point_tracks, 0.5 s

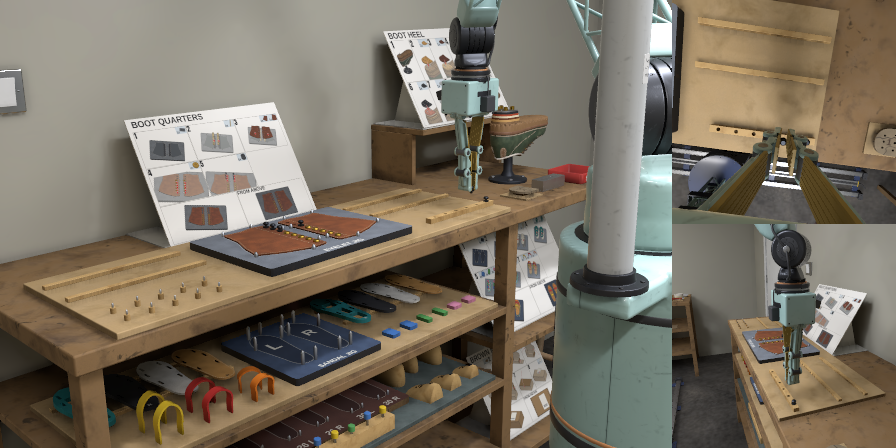R 316 -104 1884, 2 96 27, 72 -20 67, 11. Camera 477, -2 -97 -26
0: (468.2, 129.8, 1.852)
1: (463.1, 180.6, 1.874)
2: (470.9, 178.6, 1.894)

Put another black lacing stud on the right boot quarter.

0: (427.0, 122.0, 1.808)
1: (423.0, 174.1, 1.830)
2: (430.4, 172.3, 1.848)
